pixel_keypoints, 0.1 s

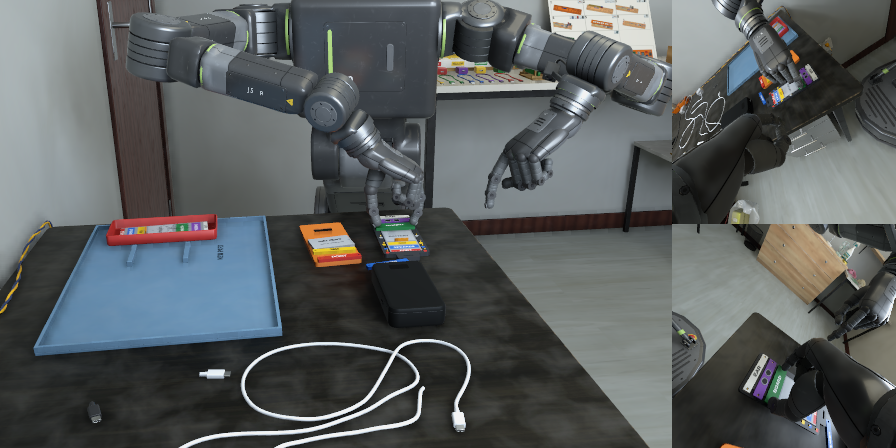R 98 -10 1137, 1 94 35, 99 -5 9, 30, tips 15 15 124, 15 76 125, 6 44 67, -10 42 59, -22 40 53. L 300 -41 1075, 12 92 36, 96 -20 18, 0, tips 33 -77 94, 28 -109 121, 6 -41 64, -10 -37 59, -22 -37 55. Base. Camera 1161, -1 -94 -35

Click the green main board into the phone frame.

R560384501543492500576489501t500499500i500506500m500500506r500498506l501499505 L690346500t500500500i500500500m500500500r500500501l500500500 B500500500
